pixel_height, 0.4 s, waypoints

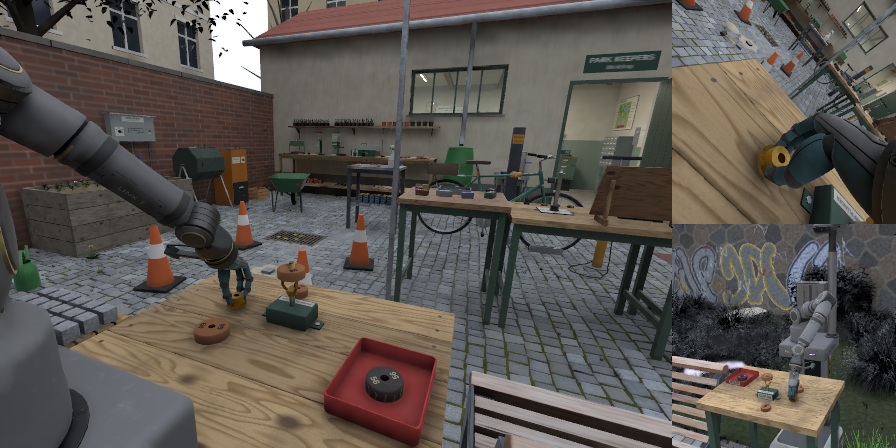R -214 334 651, 0 100 0, 33 0 94, 25, tips 13 20 104, 18 57 105, 3 57 105. Base. Camera 361, 0 25 97, 100 -2 0

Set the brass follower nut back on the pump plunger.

R243265101501436500484t501515496i500489497m500495498 B500500500
